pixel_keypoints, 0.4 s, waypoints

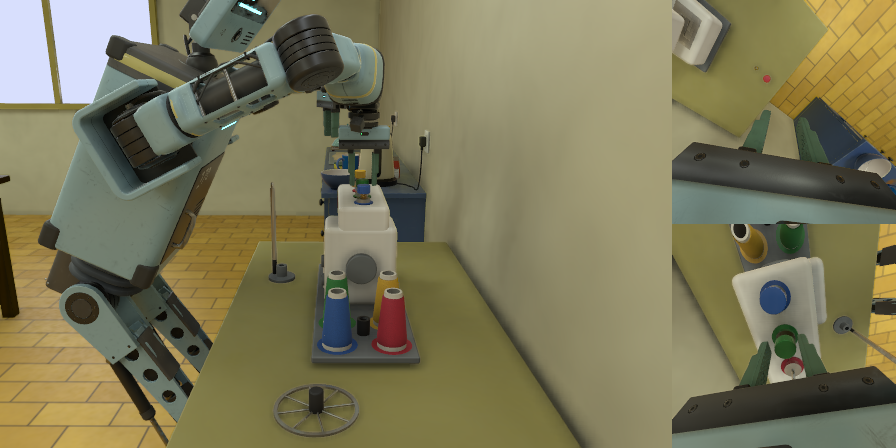R 62 -100 1225, 0 96 27, -100 0 -1, 38. L -14 -275 1623, -1 96 27, -45 -25 86, 37. Base. Camera 517, 0 -96 -27

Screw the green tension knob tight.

R527354500534431517517436484 L495301500 B500500500
